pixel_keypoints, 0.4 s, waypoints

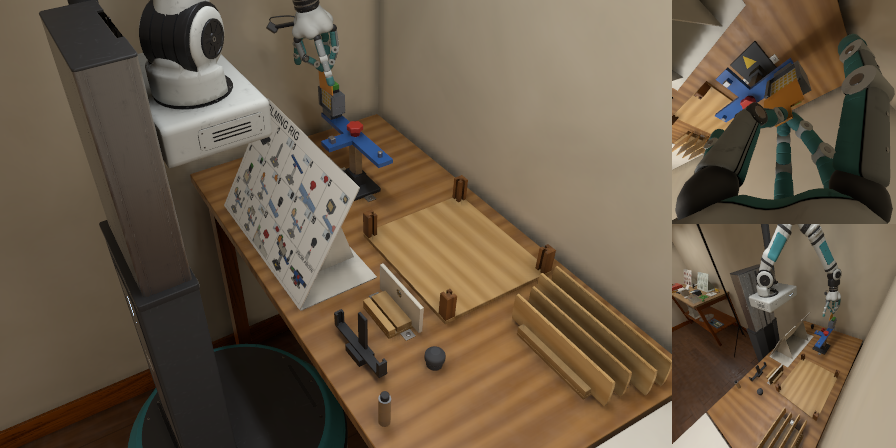R -30 -388 1612, 24 76 61, 85 -46 25, 0, tips 0 -6 144, 89 -29 145, 6 7 147, -6 7 148, -89 -29 145. Base. Camera 1024, -4 -77 -64

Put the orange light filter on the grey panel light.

R476196503483267502493260503t500517488i500500500m487483485r513484487l500500500 B500500500
